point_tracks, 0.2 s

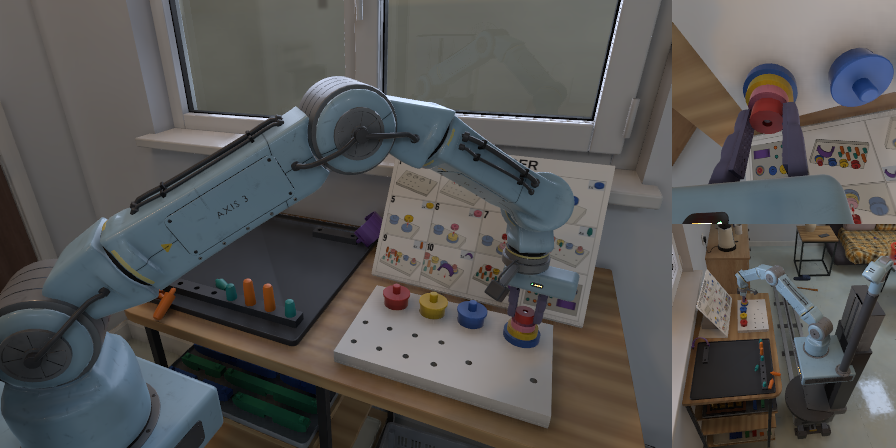R 302 143 721, 4 90 44, -84 -21 50, 28. Base. Camera 532, -3 -90 -44
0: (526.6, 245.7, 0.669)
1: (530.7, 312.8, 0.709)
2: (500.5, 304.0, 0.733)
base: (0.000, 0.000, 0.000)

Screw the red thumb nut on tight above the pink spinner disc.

0: (528.7, 245.0, 0.672)
1: (522.1, 310.2, 0.718)
2: (512.3, 304.0, 0.734)
